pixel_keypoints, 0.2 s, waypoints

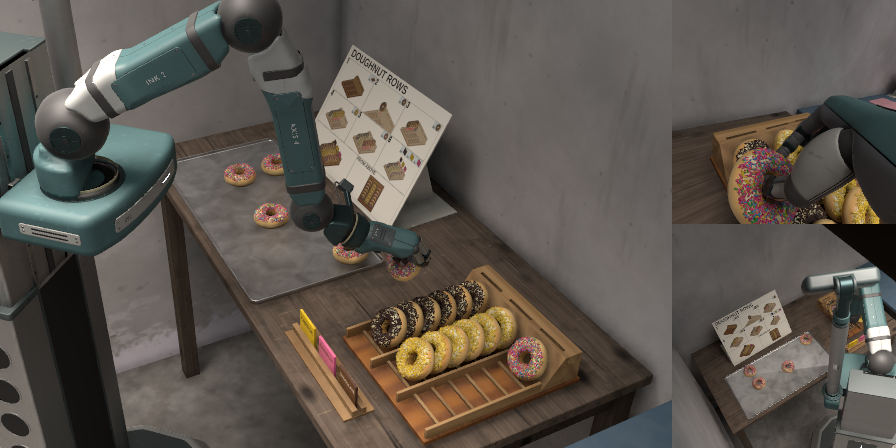R 146 68 1606, 42 46 78, 85 9 -51, 13, tips 16 26 124, 15 64 125, 7 44 64. Base. Camera 1903, 1 -82 -57

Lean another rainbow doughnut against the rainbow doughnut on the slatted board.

R574526476597566474606569477t500507499i501495499m500500500 B500500500
